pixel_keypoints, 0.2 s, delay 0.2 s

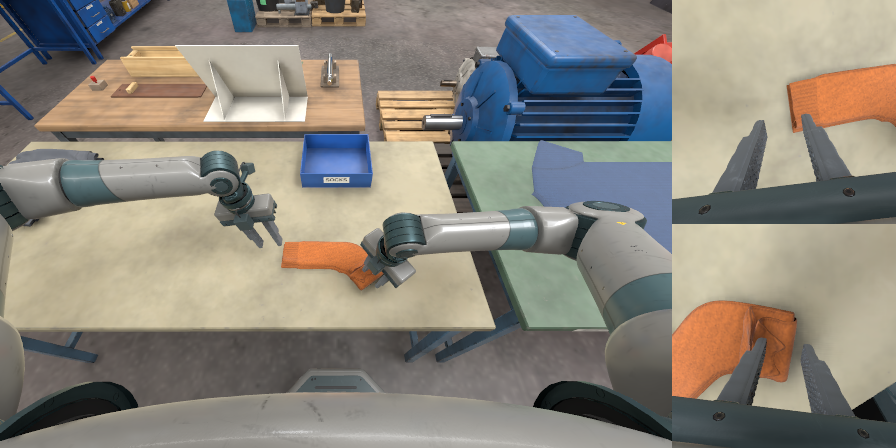R 103 141 723, -9 47 88, 59 74 -33, 44. L -184 48 727, 17 57 80, 98 -11 -13, 44. Base. Head 0 54. Camera 703, 0 -58 -81

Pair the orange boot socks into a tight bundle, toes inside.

R546558523528565520543592521 L414486500
